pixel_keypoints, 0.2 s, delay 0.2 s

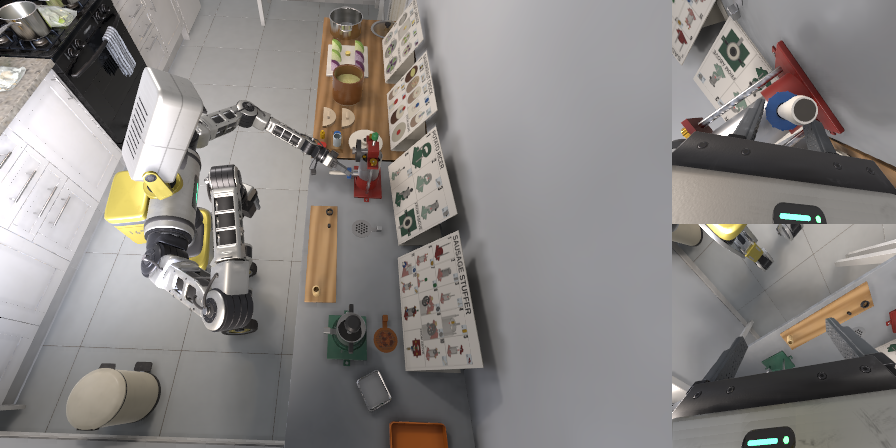R -261 -5 883, -3 47 88, 38 -81 45, 110. L 54 -235 1375, 84 51 17, 1 -33 94, 53. Base. Camera 1161, 3 -48 -88

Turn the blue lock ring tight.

R399462500 L489399500511419495511423504 B500500500
